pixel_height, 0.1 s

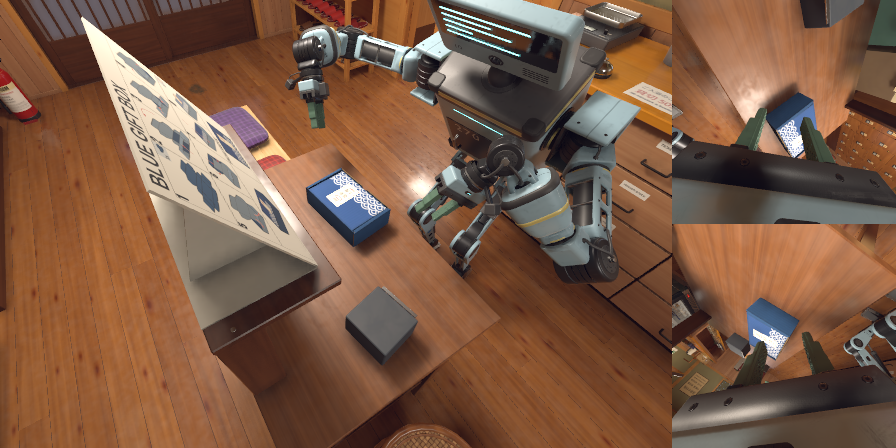R -58 625 872, 13 77 -62, 31 56 77, 50. L 222 623 520, -58 81 -3, -81 -58 -5, 48. Base. Camera 784, 0 79 61, 100 1 0

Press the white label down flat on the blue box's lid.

done
